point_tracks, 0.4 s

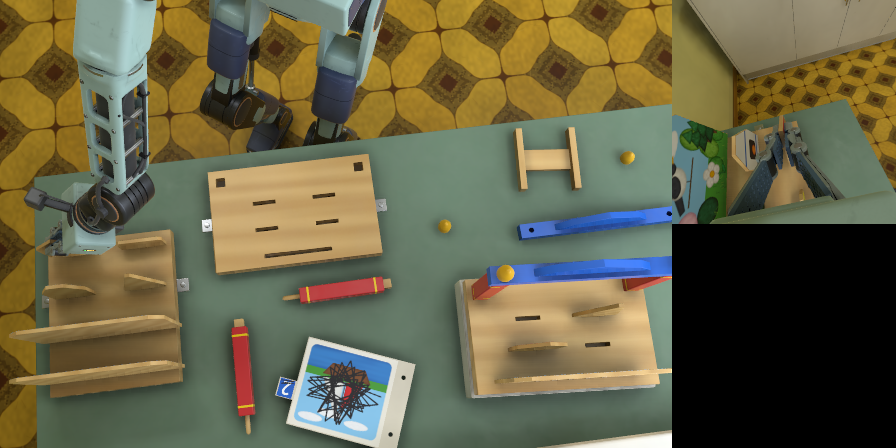R -467 34 1110, -63 27 73, -13 -96 24, 5. Camera 1194, 0 -25 -97
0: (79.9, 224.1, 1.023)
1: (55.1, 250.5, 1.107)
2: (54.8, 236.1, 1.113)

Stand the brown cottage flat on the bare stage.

0: (89.4, 208.2, 0.957)
1: (62.3, 236.4, 1.043)
2: (62.0, 223.9, 1.048)
